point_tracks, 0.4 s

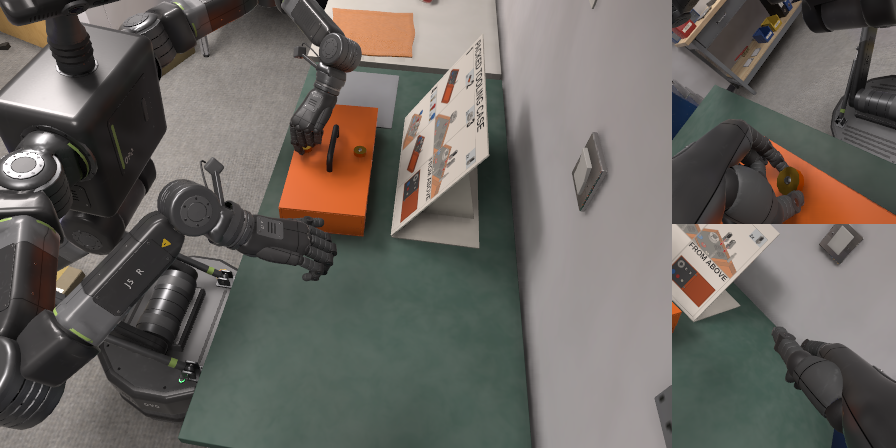R -64 68 818, 17 62 77, 98 -18 -7, 0, tips 64 96 79, 23 77 104, 5 80 110, -13 75 105, -31 66 89. L -68 -183 1164, -1 65 76, 62 -60 51, 10, tips 18 -30 124, 15 -66 125, 7 -45 62, -10 -43 56, -22 -42 51. Base. Camera 862, 0 -64 -77
0: (277.7, 218.7, 0.726)
1: (290.3, 265.7, 0.819)
2: (302.2, 263.6, 0.817)
3: (0.064, 0.096, 0.079)
4: (0.023, 0.077, 0.104)
5: (0.005, 0.080, 0.110)
6: (-0.013, 0.075, 0.105)
7: (-0.031, 0.066, 0.089)
10: (303.7, 101.7, 1.072)
11: (310.0, 141.3, 1.171)
12: (301.6, 148.0, 1.156)
13: (0.018, -0.030, 0.124)
14: (0.015, -0.066, 0.125)
15: (0.007, -0.045, 0.062)
16: (-0.010, -0.043, 0.056)
17: (-0.022, -0.042, 0.051)
base: (0.000, 0.000, 0.000)

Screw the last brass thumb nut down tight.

0: (277.4, 218.2, 0.726)
1: (290.2, 265.3, 0.819)
2: (302.1, 263.2, 0.817)
3: (0.063, 0.096, 0.080)
6: (-0.013, 0.075, 0.104)
10: (303.7, 102.5, 1.074)
11: (308.8, 142.9, 1.170)
12: (302.6, 146.9, 1.161)
13: (0.016, -0.060, 0.111)
14: (0.021, -0.032, 0.111)
15: (0.007, -0.045, 0.063)
17: (-0.022, -0.041, 0.051)
